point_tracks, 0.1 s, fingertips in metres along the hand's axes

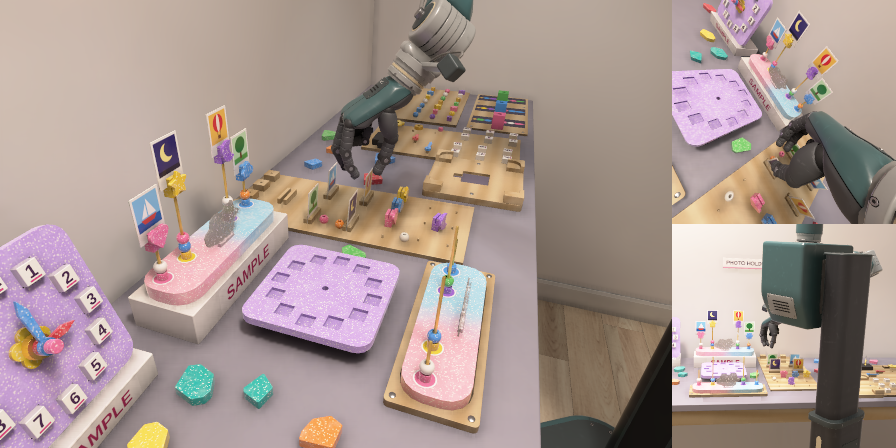R 47 -89 716, 0 86 51, -99 7 -12, 22, tips 15 28 124, 23 65 125, 6 65 125, -10 40 66, -21 39 59. Base. Camera 1255, 1 -85 -52
0: (368.0, 90.3, 0.654)
1: (377.8, 166.2, 0.719)
2: (351.6, 167.6, 0.713)
3 thumb: (0.015, 0.028, 0.124)
4 index: (0.023, 0.065, 0.125)
5 middle: (0.006, 0.065, 0.125)
6 ring: (-0.010, 0.040, 0.066)
7 little: (-0.021, 0.039, 0.059)
base: (0.000, 0.000, 0.000)

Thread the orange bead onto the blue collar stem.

0: (364.3, 91.2, 0.660)
1: (373.3, 165.7, 0.727)
2: (348.3, 168.6, 0.716)
5 middle: (0.006, 0.066, 0.125)
6 ring: (-0.010, 0.040, 0.065)
